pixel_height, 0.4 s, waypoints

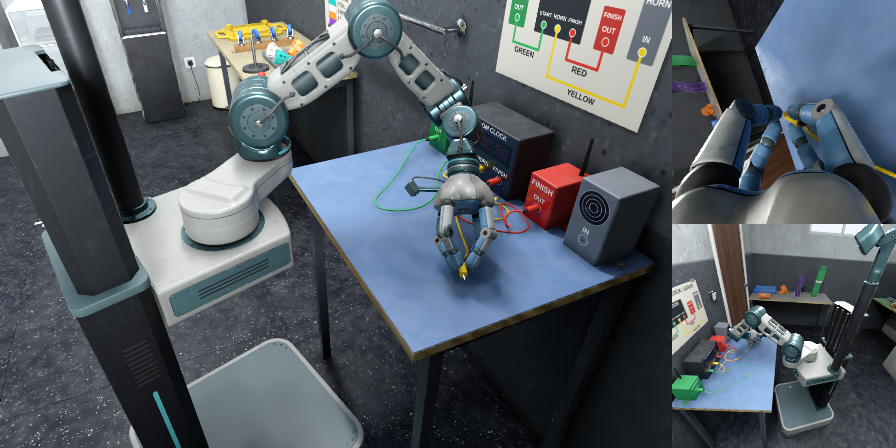R 212 555 653, -9 64 -76, 76 54 37, 17, tips 0 -17 157, 19 0 159, 0 19 159, -17 0 157. Base. Camera 614, -2 58 81, 100 4 0

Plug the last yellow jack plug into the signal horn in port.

R462256065500500500485t500500500i490500495m500490495r500500500 B500500500
